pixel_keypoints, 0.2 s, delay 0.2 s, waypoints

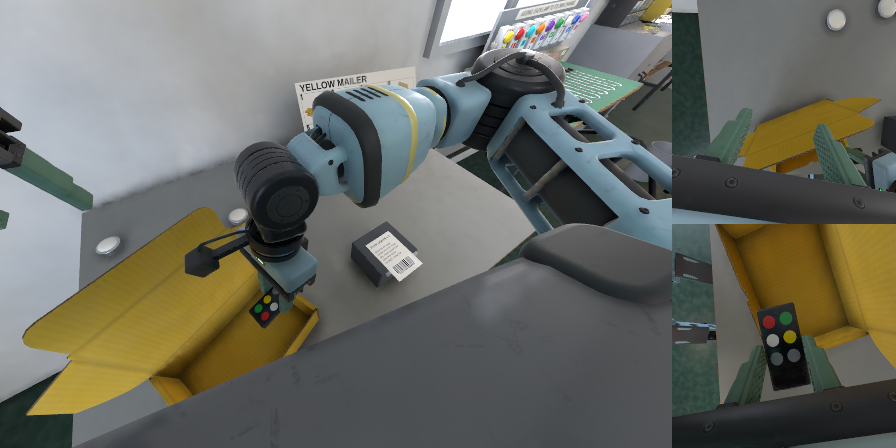R -97 115 366, -17 74 65, -73 -53 42, 39. L -315 -18 234, -8 44 89, 93 -29 23, 66. Base. Head -21 52. Camera 540, 0 -61 -79

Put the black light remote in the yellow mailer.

R430551537444634535422606518 L076314506 B500500500
